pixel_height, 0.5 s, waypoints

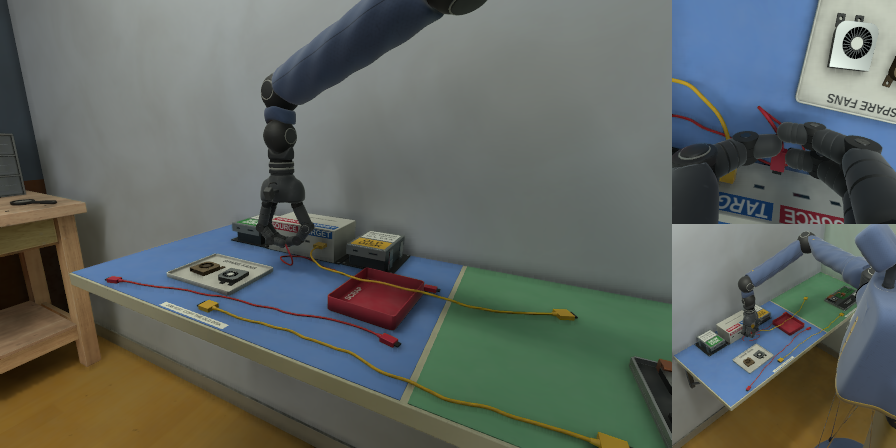R -122 273 804, 3 100 -1, -95 3 32, 0, tips 0 -14 159, 15 2 160, -15 12 161. Base. Camera 332, 0 26 97, 100 -2 0

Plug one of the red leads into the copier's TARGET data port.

R292247047500514500500t500505497i500497498m500493497 B500500500
